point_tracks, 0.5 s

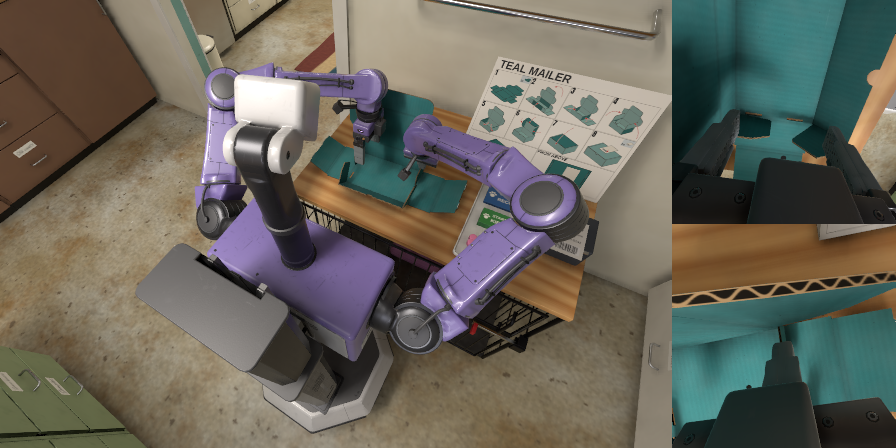R 264 -184 940, 27 14 95, 87 39 -30, 0. L 96 -227 938, 7 52 85, -50 75 -42, 92. Base. Camera 798, -7 -53 -85
0: (422.2, 147.7, 0.826)
1: (419.1, 161.2, 0.943)
2: (425.4, 163.4, 0.937)
10: (367.8, 115.1, 0.836)
11: (358.1, 160.1, 0.914)
12: (375.1, 135.8, 0.962)
base: (0.000, 0.000, 0.000)

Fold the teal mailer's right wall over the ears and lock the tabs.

0: (422.1, 148.2, 0.830)
1: (419.1, 161.8, 0.947)
2: (425.4, 164.0, 0.941)
10: (348.7, 111.5, 0.840)
11: (340.6, 156.5, 0.918)
12: (358.3, 132.6, 0.966)
